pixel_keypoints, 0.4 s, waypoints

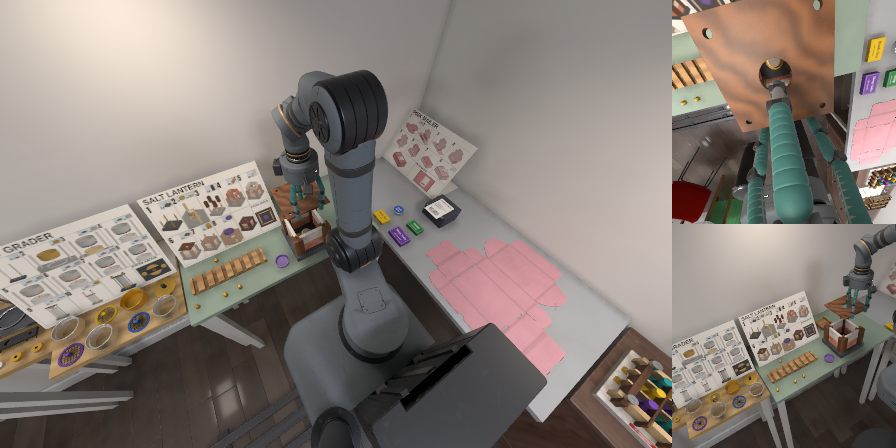R -96 -59 740, 0 59 80, 50 -70 51, 78. Base. Camera 839, 0 -59 -81

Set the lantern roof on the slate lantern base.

R470460587465507583479482571
